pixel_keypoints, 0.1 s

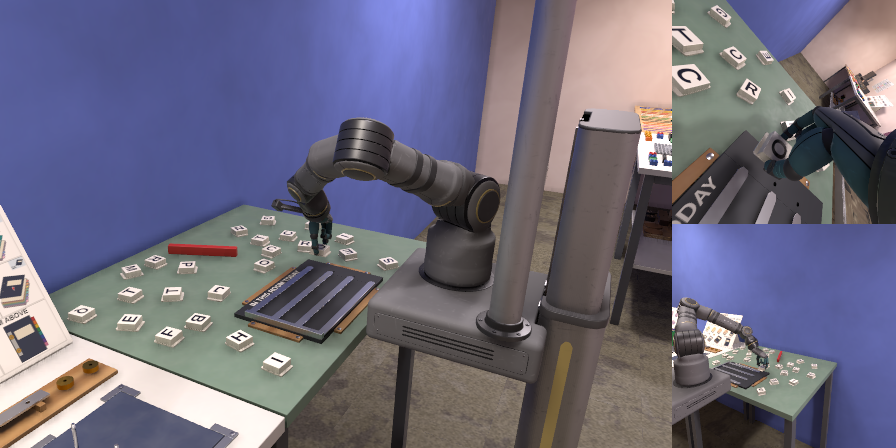R -37 57 1333, -4 94 35, 44 -30 85, 20, tips 13 17 104, 13 61 105, 5 38 54. Base. Camera 587, 3 -93 -35

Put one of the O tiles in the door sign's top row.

R485464500481536505486531496t501513497i501487497m500500500 B479500500
